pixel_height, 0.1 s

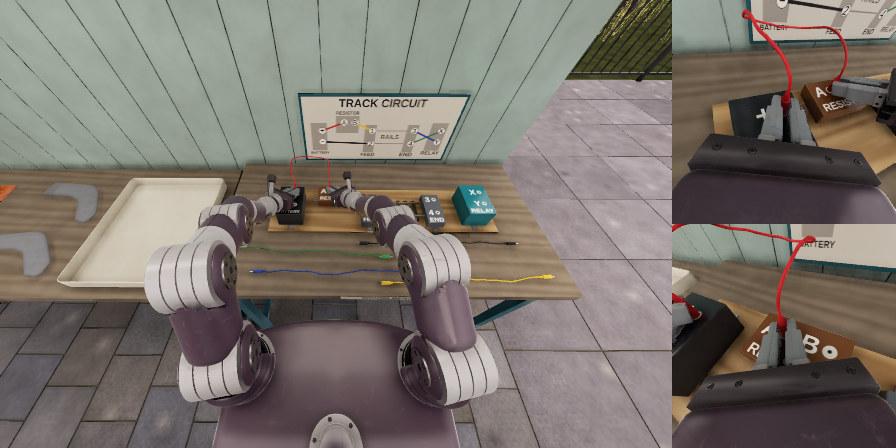R -19 706 692, -50 42 75, 83 0 56, 11. L -165 677 652, 39 42 82, 90 0 -43, 11. Base. Camera 779, 0 81 59, 100 0 0

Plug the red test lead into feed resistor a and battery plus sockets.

R330188074500500500489 L294190103500500500489 B500500500
